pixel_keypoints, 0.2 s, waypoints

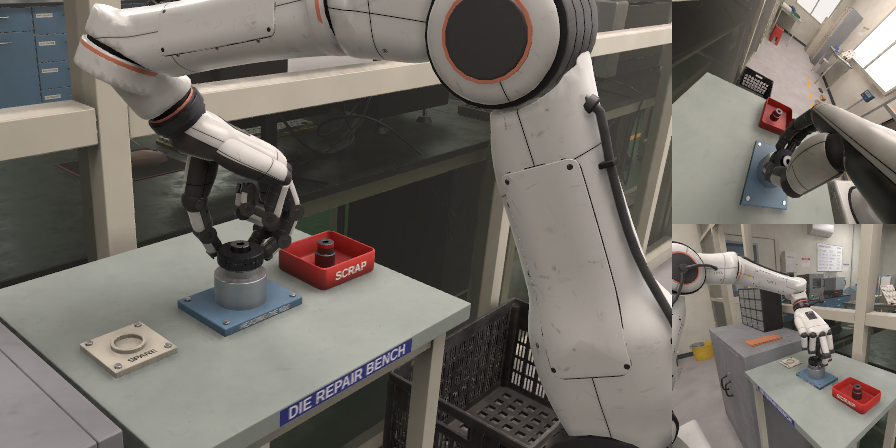R -126 28 917, -5 92 39, 86 -15 48, 35, tips 39 42 175, 33 95 177, 8 102 177, -15 61 80, -31 59 72. Camera 453, 4 -93 -37

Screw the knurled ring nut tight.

R403399496388538500416530492t487526492i498489496m500483495r500500500l501500500
